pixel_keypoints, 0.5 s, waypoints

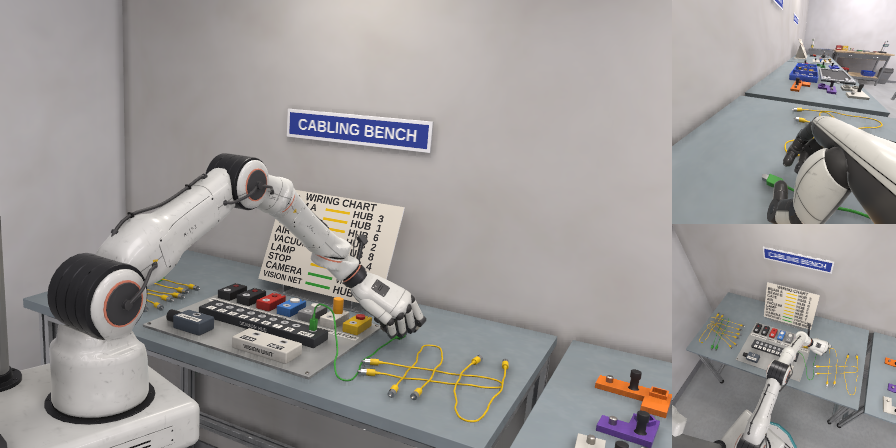R 168 272 1711, 23 75 62, 83 18 -53, 15, tips 24 40 155, 25 90 156, 9 62 105, -14 57 93, -30 55 84. Base. Camera 671, 6 -97 -22

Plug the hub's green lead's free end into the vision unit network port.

R551607502556652499565656501t500503500i500501500m500500501r500500501l500500501
